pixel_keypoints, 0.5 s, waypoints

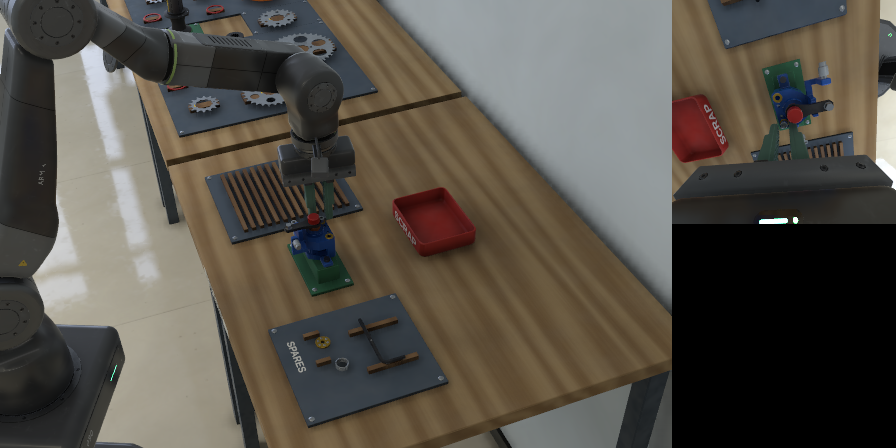R -24 -20 1382, 5 78 63, -98 16 -12, 14. Base. Camera 941, -5 -77 -63

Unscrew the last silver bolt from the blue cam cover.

R484387498495490488480473509 B500500500
